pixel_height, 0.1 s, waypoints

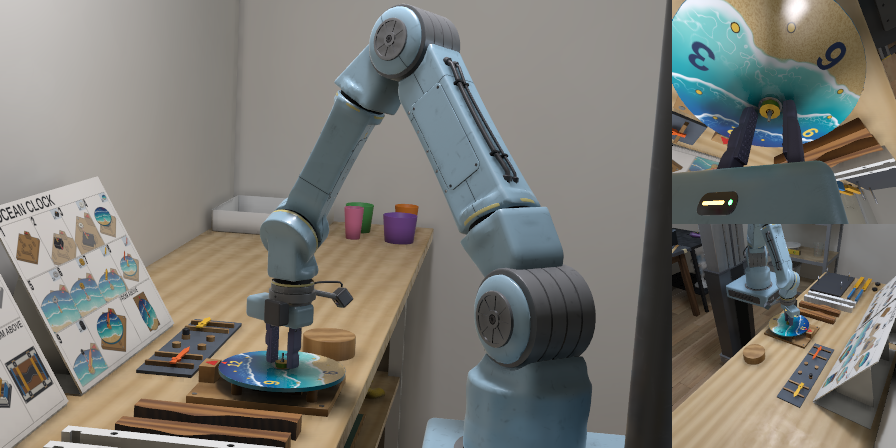R -46 476 1601, 1 100 -1, 75 -1 -67, 31. Base. Camera 534, 1 17 99, 100 -5 0

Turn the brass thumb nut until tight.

R289357058500470500496 B500499500
